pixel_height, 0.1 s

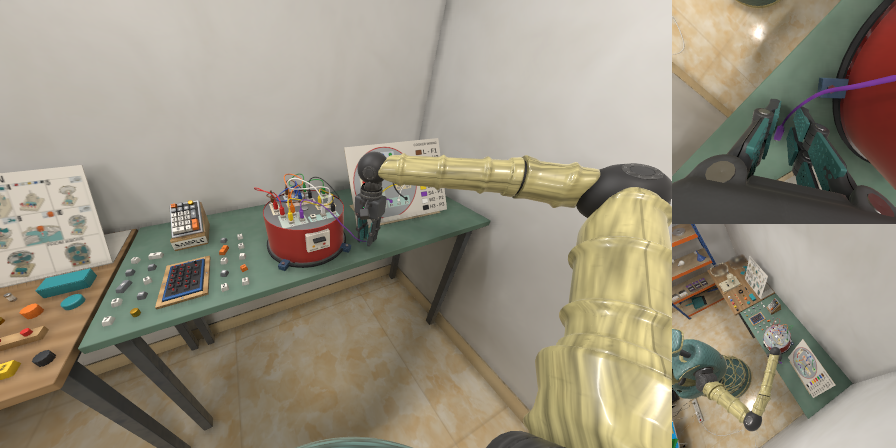R 103 446 589, 1 100 -1, -80 1 60, 21. Base. Head -18 34. Camera 490, 0 56 83, 100 0 0

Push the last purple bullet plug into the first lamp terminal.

R366237038500500500500 B500500500
